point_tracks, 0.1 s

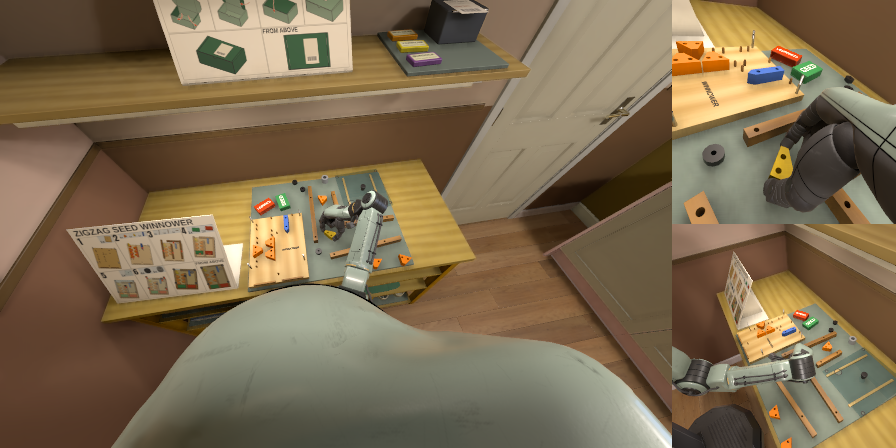R -28 38 928, -23 73 64, -74 -56 37, 26, tips 19 24 148, 20 86 150, 8 52 90, -13 49 79. Base. Head -20 57. Camera 830, 0 -55 -84
0: (334.9, 209.9, 0.850)
1: (332.3, 235.3, 0.919)
2: (324.2, 228.9, 0.936)
3: (0.019, 0.024, 0.148)
4: (0.020, 0.086, 0.150)
5: (0.008, 0.052, 0.090)
6: (-0.013, 0.049, 0.079)
base: (0.000, 0.000, 0.000)
head: (-0.350, 0.990)

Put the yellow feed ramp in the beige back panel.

0: (334.9, 209.8, 0.850)
1: (332.2, 235.2, 0.919)
2: (324.3, 229.0, 0.935)
3: (0.019, 0.025, 0.148)
4: (0.020, 0.083, 0.149)
5: (0.007, 0.052, 0.090)
base: (0.000, 0.000, -0.001)
